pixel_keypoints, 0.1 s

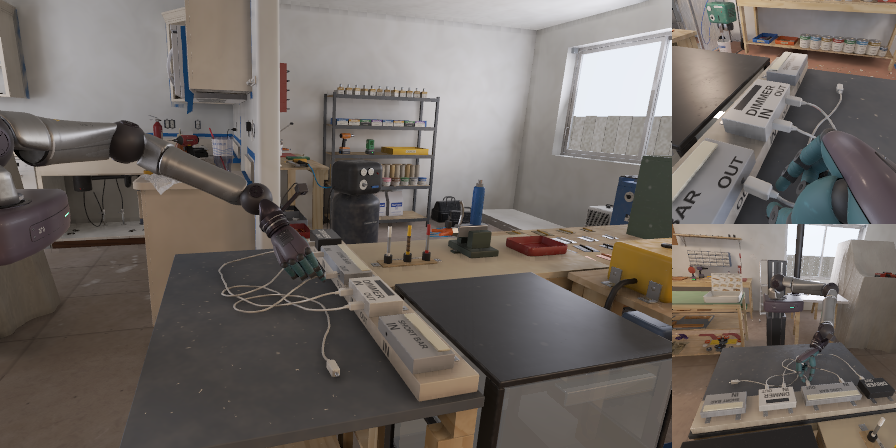R -38 118 954, 53 77 36, 27 24 -93, 4, tips 15 33 124, 15 61 126, 6 43 74, -10 40 66, -21 39 60. Base. Camera 394, 3 -97 -25

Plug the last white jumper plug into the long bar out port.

R454515500483571497484575504t500503500i501495500m500500500r500500499l500500500 B500500500
